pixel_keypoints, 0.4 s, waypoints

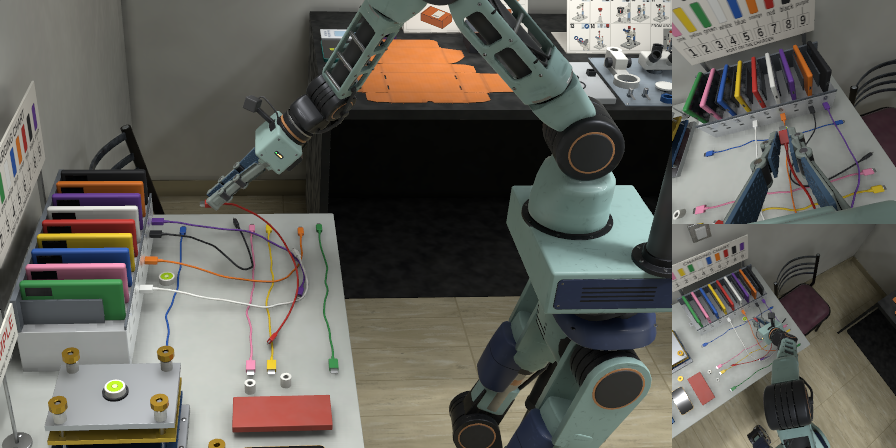R -213 -53 1688, -73 60 32, -8 -54 84, 15. Base. Camera 1041, 4 -85 -53

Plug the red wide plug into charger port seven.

R392453548349514551349505543 B500500500
